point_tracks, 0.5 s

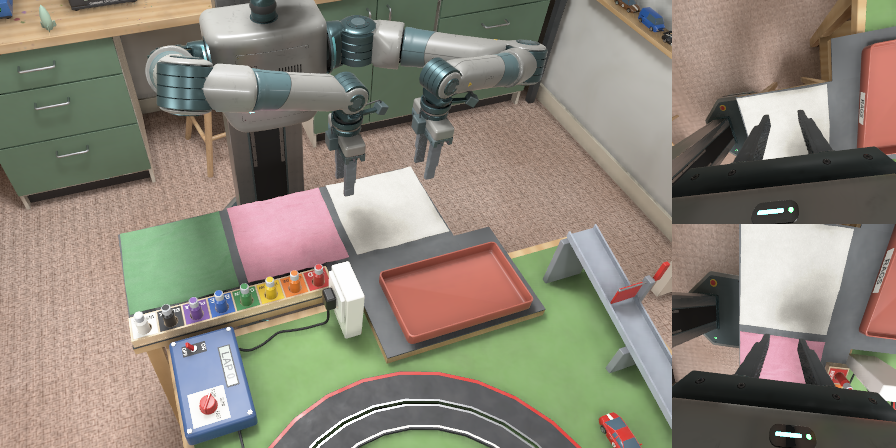R 21 -101 1426, -2 66 75, 30 72 -63, 52. L 220 -145 1471, -2 66 75, 31 72 -62, 51. Camera 1130, 1 -66 -75
0: (345.1, 143.1, 1.336)
1: (339.1, 171.2, 1.448)
2: (348.4, 191.2, 1.403)
10: (430.2, 127.3, 1.381)
11: (429.1, 174.4, 1.449)
12: (417.7, 155.6, 1.493)

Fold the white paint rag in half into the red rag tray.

0: (350.9, 141.6, 1.339)
1: (343.9, 169.8, 1.451)
2: (354.3, 189.6, 1.407)
10: (433.9, 123.8, 1.389)
11: (433.3, 170.7, 1.457)
12: (420.8, 152.3, 1.501)
